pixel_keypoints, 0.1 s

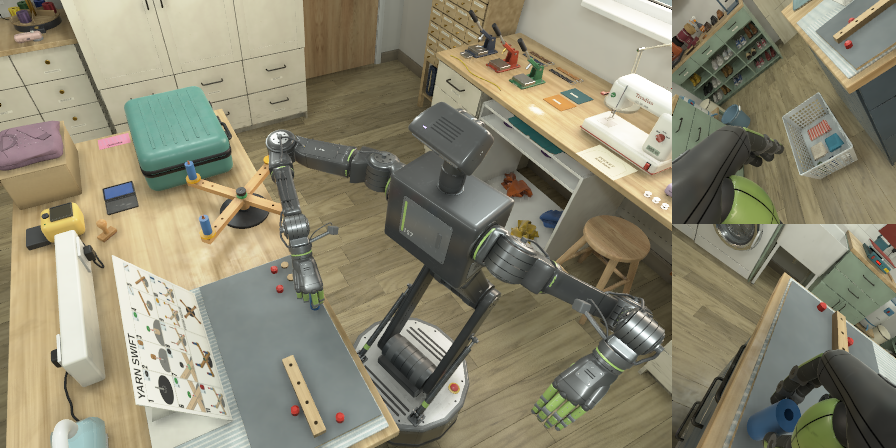R -63 211 1307, 0 69 73, 31 69 -65, 24, tips 14 27 125, 24 65 126, 7 65 126, -10 40 66, -21 39 59. L 470 369 955, 0 69 72, 86 -38 36, 96, tips 15 12 123, 21 -106 124, 4 -106 125, -13 -107 122, -28 -104 102. Base. Camera 1150, 0 -69 -72

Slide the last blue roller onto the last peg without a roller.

R476567498475600495479612502t502507497i499496498m499497497r500500499l501500499 L740719500 B500500500
